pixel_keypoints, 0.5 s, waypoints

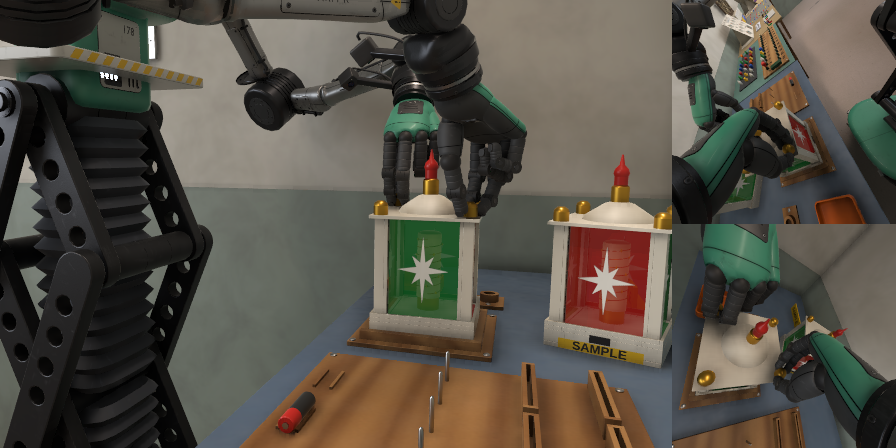R 151 -23 615, -1 99 12, 76 -7 65, 10, tips 16 35 123, 24 59 125, 6 60 124, -10 40 62, -21 40 56. L 87 -40 747, 0 99 13, 19 -13 97, 10, tips 14 -34 124, 24 -59 125, 6 -59 124, -10 -40 62, -21 -39 56. Base. Camera 1028, 0 -99 -13

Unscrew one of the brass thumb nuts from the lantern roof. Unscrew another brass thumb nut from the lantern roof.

R636308498637469500629467500t500510497i499494499m500493498r500501495l500502496 L562322500555453489567454510t502489496i499504499m499504498r500499495l500500497 B500499500
